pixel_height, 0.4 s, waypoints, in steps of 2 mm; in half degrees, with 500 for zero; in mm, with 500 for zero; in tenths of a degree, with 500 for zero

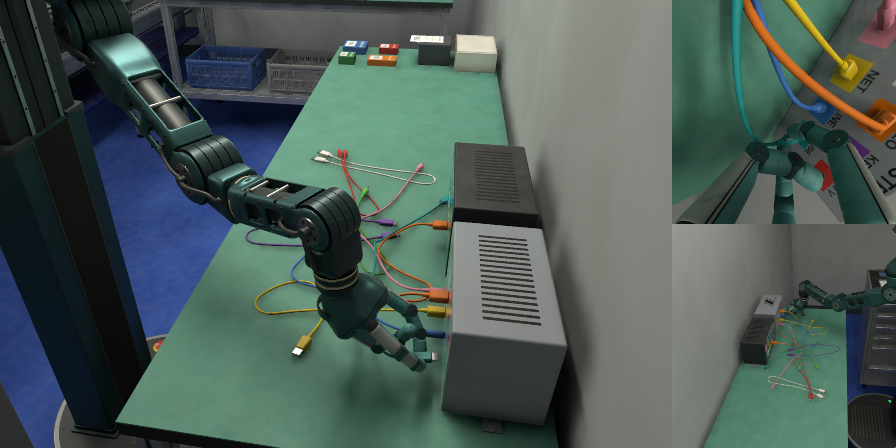R 101 594 553, 70 68 -20, 66 -73 -17, 23, tips 0 30 107, 12 7 151, -15 9 154. Base. Camera 1488, -1 56 83, 100 1 0

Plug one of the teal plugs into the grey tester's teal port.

R418357447501498503485t500500499i484490490m520488488 B500500500
